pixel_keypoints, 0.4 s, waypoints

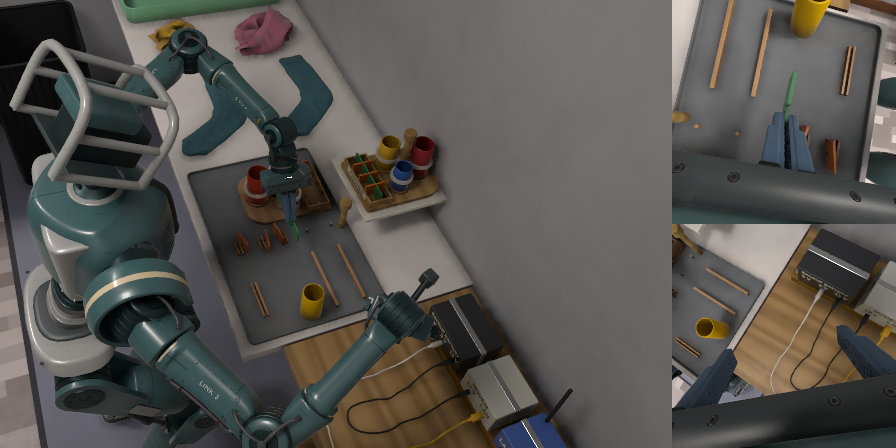R 124 184 1274, 9 18 98, 91 38 -16, 110. L -109 -19 1591, 8 90 43, -92 23 -32, 3. Base. Camera 1369, 11 -62 -78

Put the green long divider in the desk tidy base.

R563637500 L461372532461443531472439532 B500500500
